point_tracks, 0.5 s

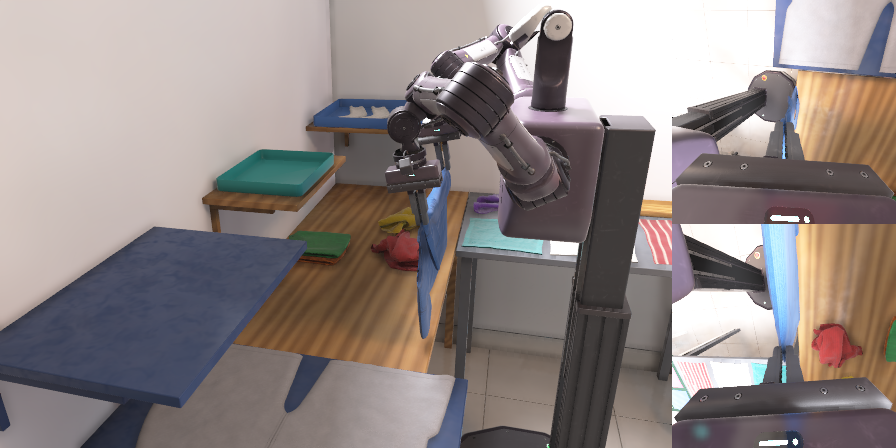R 301 -161 1576, 23 92 32, -93 10 36, 5. L 185 -11 1230, 22 92 32, -93 11 35, 3. Base. Camera 1624, -3 -92 -39
0: (436.5, 122.3, 1.537)
1: (448.5, 164.0, 1.572)
2: (439.4, 165.3, 1.581)
10: (410.7, 164.8, 1.191)
11: (415.6, 218.5, 1.234)
12: (426.2, 217.3, 1.226)
base: (0.000, 0.000, 0.000)

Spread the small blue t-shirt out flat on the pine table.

0: (432.6, 135.9, 1.554)
1: (444.1, 177.0, 1.589)
2: (434.6, 178.2, 1.598)
10: (405.7, 181.8, 1.209)
11: (411.0, 234.0, 1.251)
12: (420.0, 233.2, 1.244)
